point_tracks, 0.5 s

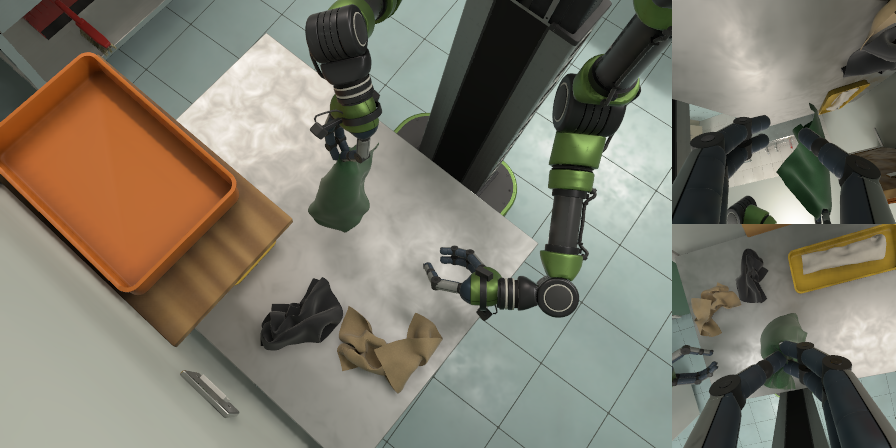R 13 -127 1050, -16 46 87, -66 -71 25, 0, tips 0 -6 144, 12 4 147, -12 5 146. L 209 78 1204, -62 -37 69, -78 43 -46, 31, tips 0 24 145, 12 -23 146, -12 -23 147. Base. Camera 2141, 0 -28 -96
0: (354.8, 109.1, 0.945)
1: (345.8, 155.2, 1.048)
2: (338.3, 147.6, 1.053)
3: (0.000, -0.006, 0.144)
4: (0.012, 0.004, 0.147)
5: (-0.012, 0.005, 0.146)
10: (484.3, 287.7, 1.121)
11: (428.9, 267.1, 1.192)
12: (446.1, 255.7, 1.215)
13: (0.000, 0.024, 0.145)
14: (0.012, -0.023, 0.146)
15: (-0.012, -0.023, 0.147)
base: (0.000, 0.000, 0.000)

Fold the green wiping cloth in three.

0: (354.9, 109.1, 0.941)
1: (346.2, 155.1, 1.044)
2: (339.1, 147.2, 1.049)
3: (0.000, 0.017, 0.131)
4: (0.012, -0.015, 0.136)
5: (-0.012, -0.014, 0.136)
10: (484.6, 289.0, 1.123)
11: (428.5, 268.6, 1.192)
12: (445.5, 255.8, 1.215)
13: (0.000, 0.025, 0.146)
14: (0.012, -0.024, 0.147)
